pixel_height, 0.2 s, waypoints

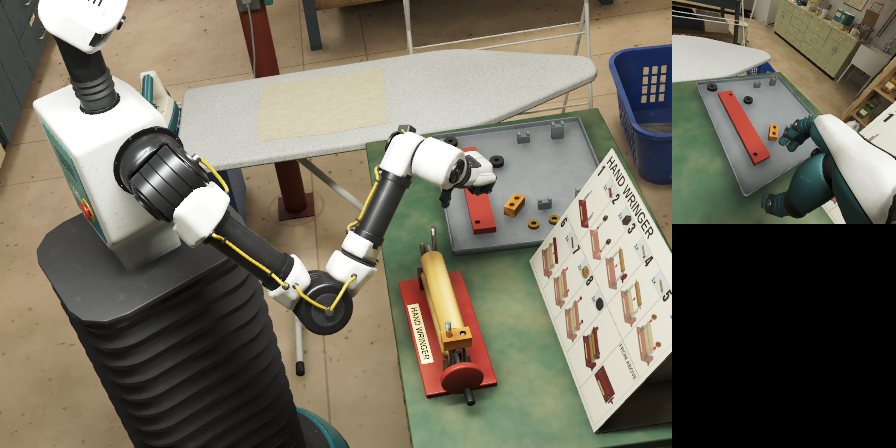R 93 1096 1285, -15 95 27, 77 -6 63, 64, tips 15 7 125, 24 86 126, 6 86 126, -10 40 66, -22 39 60. Base. Camera 1291, -9 66 74, 99 14 0

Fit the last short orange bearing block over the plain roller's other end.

R460190194500500500499t500500500i500501500m500500500r500500500l500500500 B499499549
